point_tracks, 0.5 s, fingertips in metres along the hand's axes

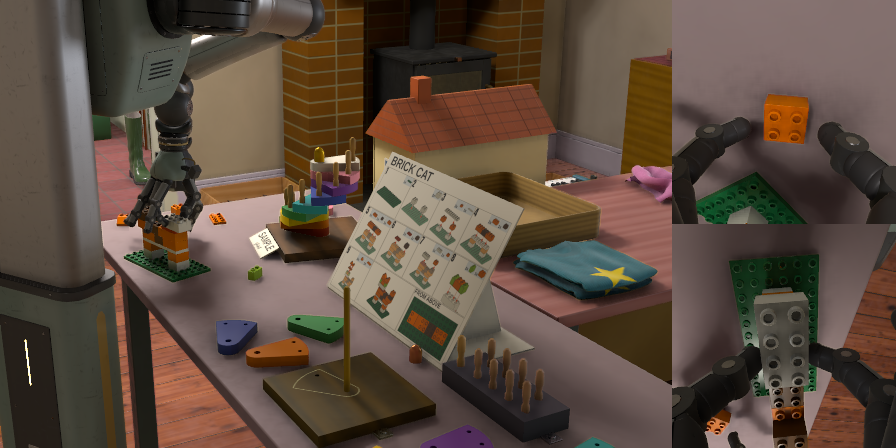R -338 -12 2037, -4 96 27, -72 16 -67, 27, tips 0 -22 143, 23 78 145, 0 22 145, -23 87 141. L -373 0 2253, -6 95 31, 100 4 7, 47, tips 0 34 145, 23 -100 132, 0 -31 146, -23 -103 129. Base. Camera 757, -1 -95 -32
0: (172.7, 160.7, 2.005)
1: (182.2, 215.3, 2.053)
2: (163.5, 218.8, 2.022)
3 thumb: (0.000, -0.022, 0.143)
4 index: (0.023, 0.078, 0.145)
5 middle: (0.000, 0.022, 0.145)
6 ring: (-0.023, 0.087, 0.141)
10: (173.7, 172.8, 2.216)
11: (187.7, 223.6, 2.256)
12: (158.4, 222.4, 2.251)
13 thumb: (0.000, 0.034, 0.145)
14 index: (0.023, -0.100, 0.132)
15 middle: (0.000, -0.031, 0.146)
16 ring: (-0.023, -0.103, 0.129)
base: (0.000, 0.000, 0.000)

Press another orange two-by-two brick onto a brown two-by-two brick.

0: (172.6, 159.8, 2.004)
1: (184.9, 214.1, 2.057)
2: (160.8, 218.5, 2.016)
3 thumb: (0.000, -0.032, 0.144)
4 index: (0.023, 0.086, 0.141)
5 middle: (0.000, 0.030, 0.146)
6 ring: (-0.023, 0.092, 0.138)
10: (173.9, 178.1, 2.222)
11: (177.8, 228.3, 2.259)
12: (169.1, 228.0, 2.258)
13 thumb: (0.000, 0.009, 0.139)
14 index: (0.023, -0.098, 0.132)
15 middle: (0.000, 0.001, 0.137)
16 ring: (-0.023, -0.097, 0.134)
